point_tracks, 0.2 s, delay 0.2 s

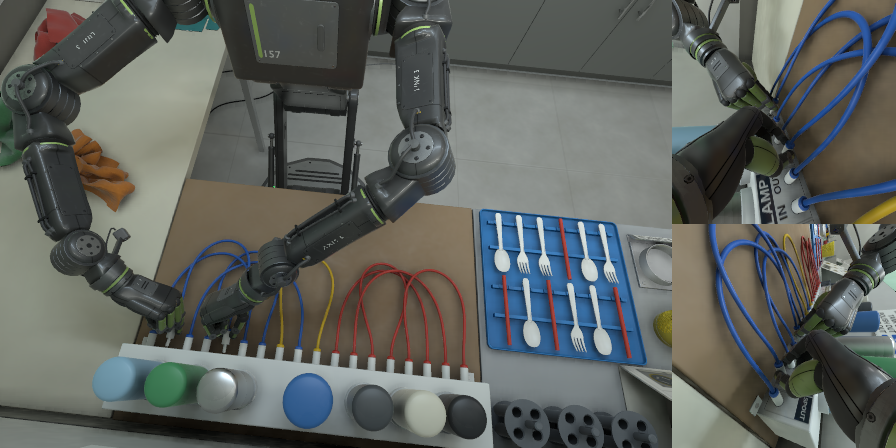R -338 210 739, -2 87 50, 100 0 5, 0, tips 17 42 122, 15 64 127, 7 43 65, -10 41 58, -21 38 54. L -220 220 738, -9 87 49, 100 10 0, 1, tips 16 -36 123, 16 -59 124, 7 -45 63, -10 -43 56, -20 -38 54. Base. Camera 810, 3 -40 -92
0: (154.1, 280.2, 0.679)
1: (162.5, 327.3, 0.739)
2: (172.6, 327.1, 0.739)
3: (0.017, 0.042, 0.122)
4: (0.015, 0.064, 0.127)
5: (0.007, 0.043, 0.065)
6: (-0.010, 0.041, 0.058)
7: (-0.021, 0.038, 0.054)
10: (222.0, 285.7, 0.679)
11: (231.2, 332.9, 0.738)
12: (220.8, 331.9, 0.738)
13: (0.016, -0.036, 0.123)
14: (0.016, -0.059, 0.124)
15: (0.007, -0.045, 0.063)
16: (-0.010, -0.043, 0.056)
17: (-0.020, -0.038, 0.054)
base: (0.000, 0.000, 0.000)

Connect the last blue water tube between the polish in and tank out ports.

0: (153.0, 284.7, 0.677)
1: (161.4, 331.6, 0.736)
2: (171.6, 331.4, 0.737)
3: (0.019, 0.061, 0.113)
4: (0.018, 0.043, 0.121)
6: (-0.010, 0.041, 0.057)
7: (-0.020, 0.038, 0.054)
10: (220.8, 290.4, 0.675)
11: (229.8, 337.4, 0.734)
12: (219.9, 336.5, 0.734)
13: (0.019, -0.059, 0.113)
14: (0.020, -0.037, 0.114)
17: (-0.019, -0.038, 0.055)
